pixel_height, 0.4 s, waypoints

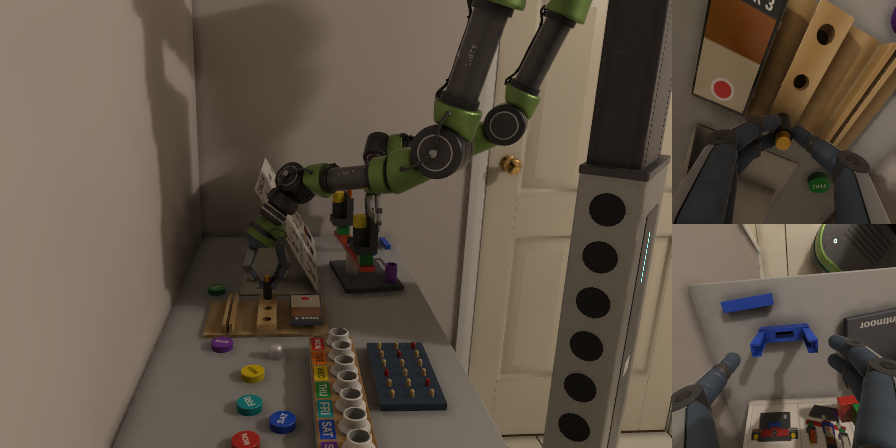R 113 484 1691, 0 100 0, 10 0 -100, 97, tips 0 -58 146, 12 56 147, -12 56 147. L -145 509 1261, 0 100 0, -91 0 -42, 12, tips 0 17 145, 12 -12 147, -12 -14 147. Base. Camera 578, 1 28 96, 100 -2 0

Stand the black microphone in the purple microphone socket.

R370220094500500500501t500500500i500500500m500500500 L266279074500500500488t500487495i500508497m500510497 B500500500
